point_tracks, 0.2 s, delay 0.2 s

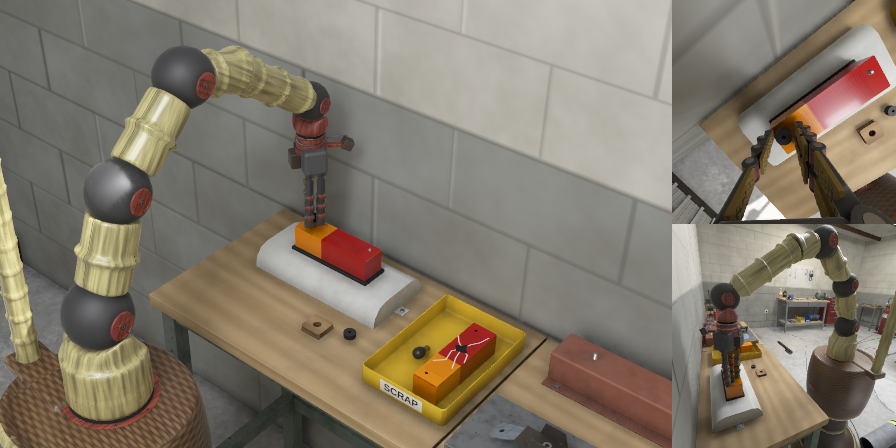R -53 -26 2341, 0 82 57, 27 55 -79, 34. Camera 1460, 0 -82 -57
0: (310.3, 165.0, 2.272)
1: (308.1, 204.8, 2.362)
2: (314.2, 218.0, 2.320)

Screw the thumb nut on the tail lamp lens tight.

0: (310.4, 164.7, 2.273)
1: (309.1, 208.8, 2.349)
2: (313.5, 213.4, 2.334)
